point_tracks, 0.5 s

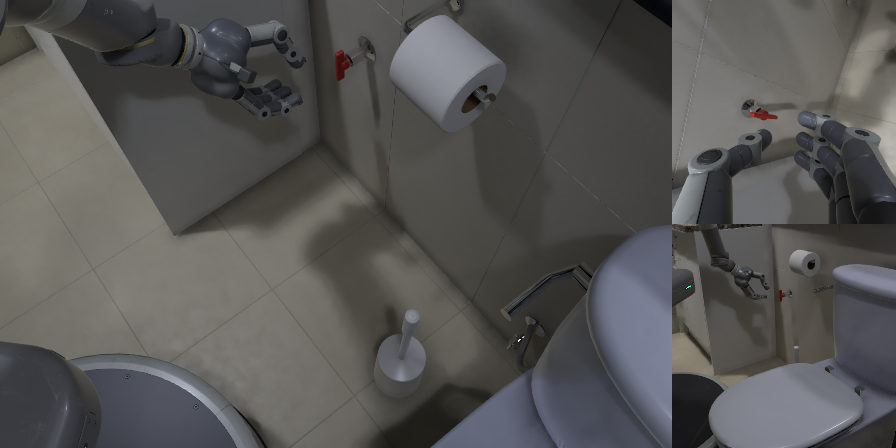R -81 -241 995, 71 4 71, -39 86 34, 31, tips 0 -28 176, 30 26 178, 0 26 178, -30 26 178. Camera 1297, -3 -45 -89
0: (223.9, 57.8, 0.910)
1: (291.0, 60.1, 0.987)
2: (279.6, 89.5, 1.004)
3: (0.000, -0.028, 0.176)
4: (0.030, 0.026, 0.178)
5: (0.000, 0.026, 0.178)
6: (-0.030, 0.026, 0.178)

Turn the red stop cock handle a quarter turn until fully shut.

0: (260.7, 44.4, 0.957)
1: (322.2, 47.5, 1.033)
2: (310.7, 76.0, 1.050)
3: (0.000, -0.029, 0.176)
